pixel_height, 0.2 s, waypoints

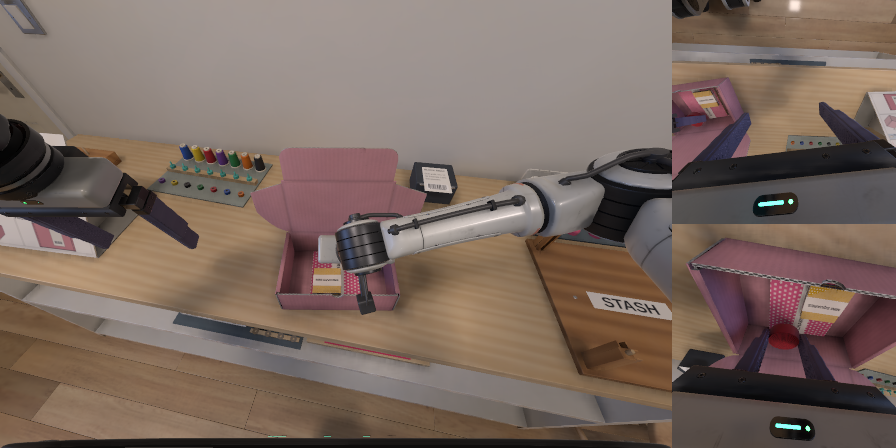R 35 476 329, 1 84 54, -100 0 1, 54. L -300 307 237, 0 97 26, -100 0 0, 128. Base. Head 0 49. Camera 540, 0 75 66, 100 0 0

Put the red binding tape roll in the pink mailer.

R350257040500500500492 L145238233 B500500500 E499500
